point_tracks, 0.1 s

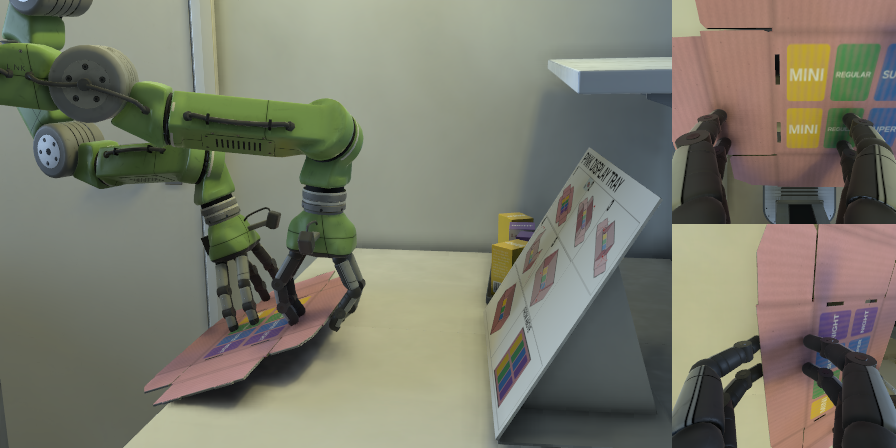R -26 126 1082, -6 97 23, -97 -11 20, 43, tips 18 -30 147, 18 29 146, -18 29 146, -18 -30 146. L -125 131 1254, 36 93 12, -25 22 -94, 126, tips 18 74 146, 18 -72 147, -18 -73 147, -18 74 147. Base. Camera 405, -2 -98 -21
0: (321.2, 229.7, 1.054)
1: (338.2, 316.0, 1.075)
2: (294.5, 310.0, 1.088)
3: (0.018, -0.030, 0.147)
4: (0.018, 0.029, 0.146)
5: (-0.018, 0.029, 0.146)
6: (-0.018, -0.030, 0.146)
10: (230.1, 235.3, 1.240)
11: (241.6, 318.8, 1.185)
12: (272.7, 290.0, 1.323)
13: (0.018, 0.074, 0.146)
14: (0.018, -0.072, 0.147)
15: (-0.018, -0.073, 0.147)
16: (-0.018, 0.074, 0.147)
base: (0.000, 0.000, 0.000)

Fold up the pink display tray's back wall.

0: (315.4, 230.7, 1.057)
1: (331.6, 316.9, 1.078)
2: (288.1, 310.5, 1.090)
4: (0.018, 0.030, 0.146)
5: (-0.018, 0.030, 0.146)
10: (234.0, 238.9, 1.239)
11: (242.0, 323.8, 1.187)
12: (273.0, 294.2, 1.325)
13: (0.018, 0.073, 0.147)
14: (0.018, -0.071, 0.148)
15: (-0.018, -0.068, 0.149)
16: (-0.018, 0.070, 0.148)
